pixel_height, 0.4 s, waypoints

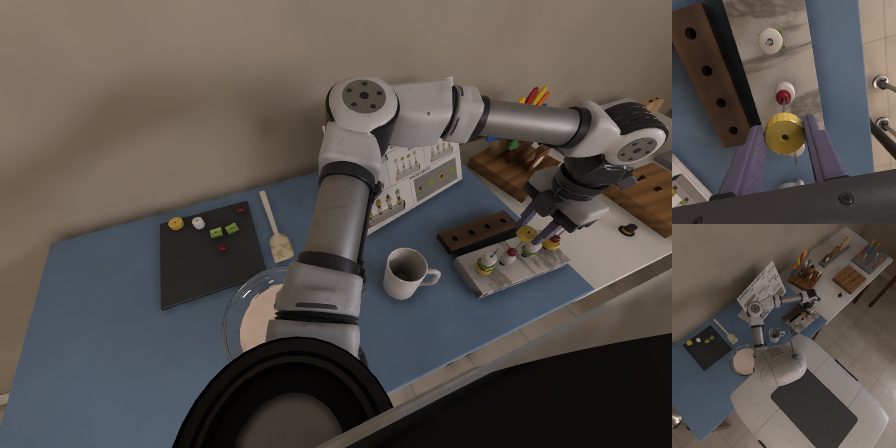R 392 445 330, 0 100 1, 34 1 -94, 34. Base. Head -22 52. Camera 606, 0 79 61, 100 0 0

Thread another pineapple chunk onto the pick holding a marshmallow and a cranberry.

R530232149500499500498 B499500500
